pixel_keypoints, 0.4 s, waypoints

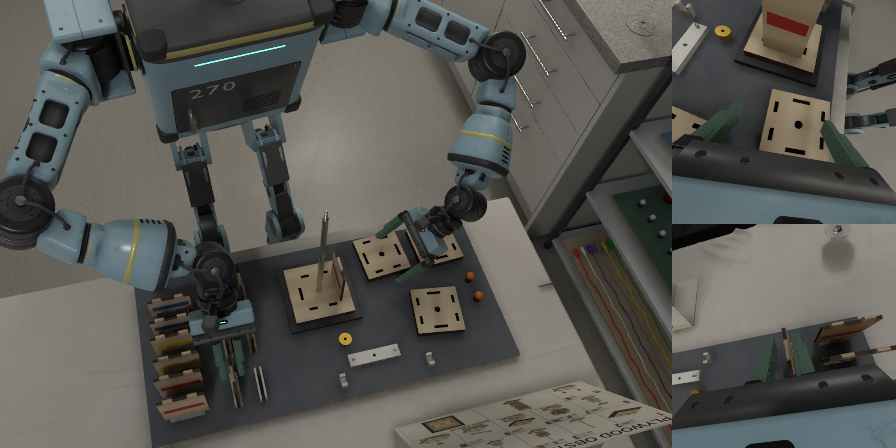R -192 268 1120, 13 95 28, -96 19 -21, 22. L 125 73 1369, -71 55 44, -34 -81 48, 110. Base. Camera 1250, 7 -53 -84

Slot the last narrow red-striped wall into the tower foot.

R386638529408721528386728528 L595503500543510501566585499 B500500500
